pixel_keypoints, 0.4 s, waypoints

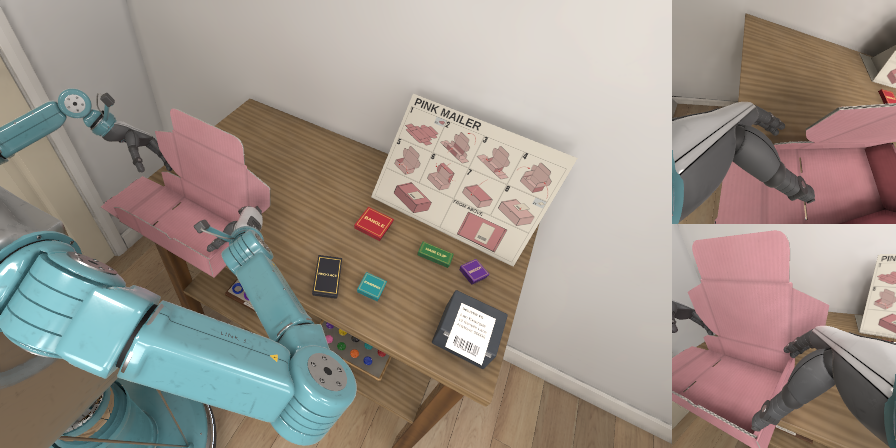R -241 12 916, -65 19 74, 47 -66 58, 96, tips 15 -12 123, 21 104 125, 4 106 125. L -465 -151 1056, 55 84 3, -29 22 -93, 96, tips 15 9 124, 21 -102 125, 4 -102 126. Base. Camera 841, 8 -64 -76

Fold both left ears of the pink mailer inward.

R403465512373529513395470512t500500500i500502500m500501500 L297361509306423511337416510t500500500i500500501m500500500 B500500500
